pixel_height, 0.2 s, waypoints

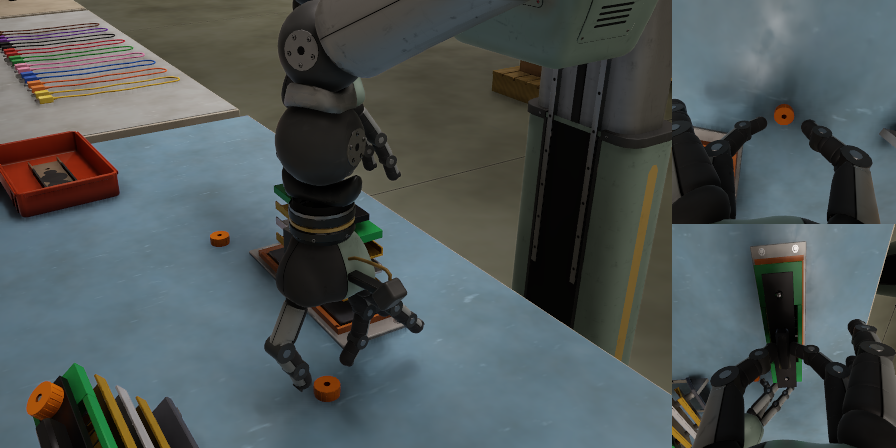R -19 339 805, 0 100 -1, 87 0 50, 8, tips 0 -14 144, 23 78 145, 0 12 146, -23 83 143. L -17 449 596, 0 100 0, -77 0 -64, 40, tips 0 30 145, 23 -103 129, 0 -28 147, -23 -101 131. Base. Camera 488, -1 45 90, 100 1 0

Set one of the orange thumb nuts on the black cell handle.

R323183141500500500492t500511496i500500500m500482492r500500500 L325361039500500500501t500500500i500500500m500500500r500498498 B500500500
